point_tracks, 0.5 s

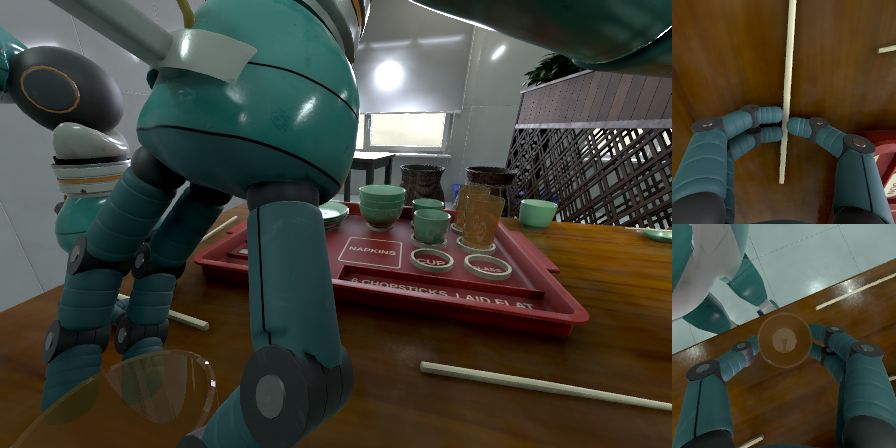R -67 69 89, -30 95 -8, -81 -21 55, 46, tips 0 -32 145, 12 33 146, -12 30 146. L -235 103 312, 1 93 35, 37 -33 87, 3, tips 0 11 130, 12 -9 130, -12 -8 131. Base. Head 0 21. Camera 956, 0 -94 -35
0: (255.8, 106.6, 0.099)
1: (193.0, 494.5, 0.071)
2: (113.8, 370.2, 0.108)
3: (0.000, -0.032, 0.145)
4: (0.012, 0.033, 0.146)
5: (-0.012, 0.030, 0.146)
10: (111.4, 214.4, 0.269)
11: (152.2, 301.7, 0.322)
12: (133.2, 313.3, 0.302)
13: (0.000, 0.011, 0.130)
14: (0.012, -0.009, 0.130)
15: (-0.012, -0.008, 0.131)
base: (0.000, 0.000, 0.000)
head: (-0.002, 0.359)

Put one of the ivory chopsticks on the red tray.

0: (464.5, 69.2, 0.152)
1: (414.5, 269.4, 0.136)
2: (354.1, 237.7, 0.176)
3: (0.000, -0.014, 0.141)
4: (0.012, 0.017, 0.143)
5: (-0.012, 0.017, 0.143)
10: (111.2, 214.5, 0.269)
11: (150.9, 302.5, 0.320)
12: (134.2, 312.7, 0.303)
13: (0.000, 0.008, 0.127)
14: (0.012, -0.008, 0.130)
15: (-0.012, -0.005, 0.130)
